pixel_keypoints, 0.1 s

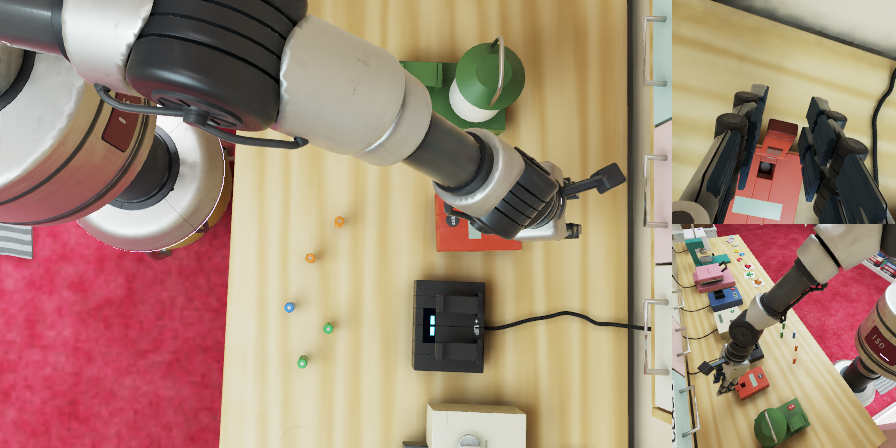R 295 -16 844, 50 6 86, 3 100 -9, 34. Camera 968, 0 -9 -100

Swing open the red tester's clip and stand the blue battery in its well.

R685467497707443497709517496
